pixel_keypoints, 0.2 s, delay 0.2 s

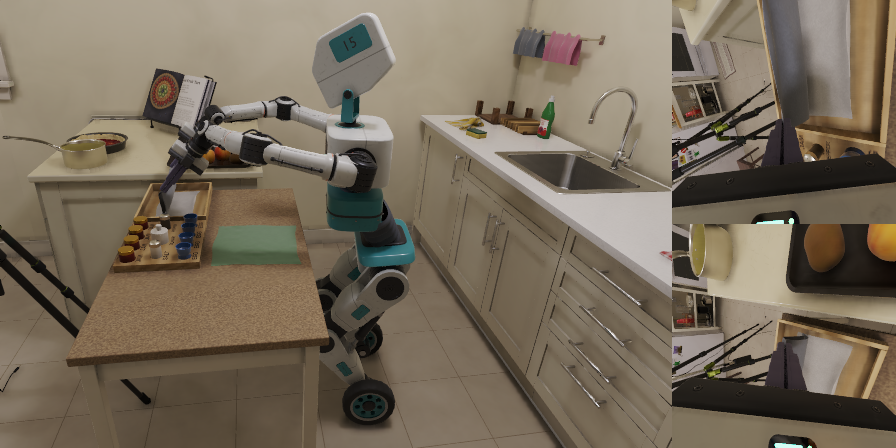R -634 -231 1820, -67 71 22, 72 55 41, 2. L -595 -126 1610, -67 71 23, 73 55 41, 2. Base. Camera 744, 4 -90 -44

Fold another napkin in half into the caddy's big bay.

R362383506343416507345419504 L355414506337452505333450508 B500500500
